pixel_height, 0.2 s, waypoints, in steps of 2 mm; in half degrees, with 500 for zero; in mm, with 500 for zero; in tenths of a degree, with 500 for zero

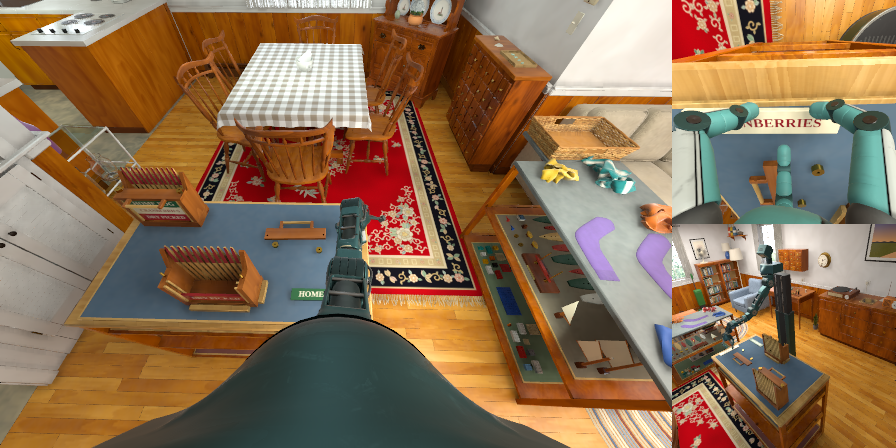R 69 795 529, -9 100 0, -54 -5 -84, 66, tips 0 -41 148, 36 21 148, -36 21 148. Base. Camera 1693, 0 81 59, 100 0 0

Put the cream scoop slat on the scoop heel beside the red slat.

R352236441501500500499t500500500i500500500m499501499 B500500500
